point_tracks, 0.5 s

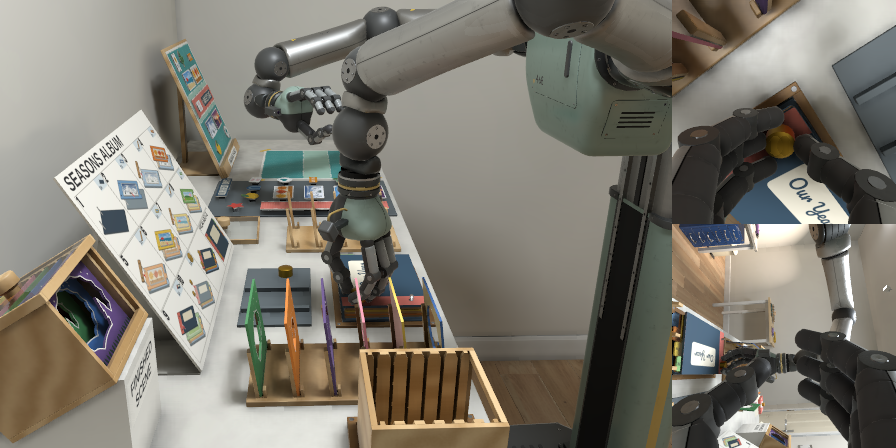R -16 -201 1226, 62 29 -73, 2 -94 -35, 20, tips 0 -20 145, 23 18 146, 0 18 147, -23 18 147. L 31 94 958, -1 94 34, -82 -20 53, 20, tips 0 17 144, 23 -9 145, 0 -21 147, -23 -12 145. Base. Camera 471, 1 -94 -35
0: (290.5, 107.7, 1.314)
1: (326.4, 127.8, 1.233)
2: (326.8, 107.1, 1.220)
3: (0.000, -0.020, 0.145)
4: (0.023, 0.018, 0.146)
5: (0.000, 0.018, 0.147)
6: (-0.023, 0.018, 0.147)
10: (357.3, 209.7, 0.917)
11: (344.3, 282.7, 0.969)
12: (367.0, 289.7, 0.947)
13: (0.000, 0.017, 0.144)
14: (0.023, -0.009, 0.145)
15: (0.000, -0.021, 0.147)
16: (-0.023, -0.012, 0.145)
base: (0.000, 0.000, 0.000)

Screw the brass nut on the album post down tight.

0: (290.5, 107.7, 1.314)
1: (326.4, 127.8, 1.234)
2: (326.8, 107.0, 1.220)
10: (359.7, 209.0, 0.919)
11: (360.4, 279.7, 0.979)
12: (354.9, 291.4, 0.940)
14: (0.023, -0.010, 0.145)
15: (0.000, -0.023, 0.147)
16: (-0.023, -0.013, 0.145)
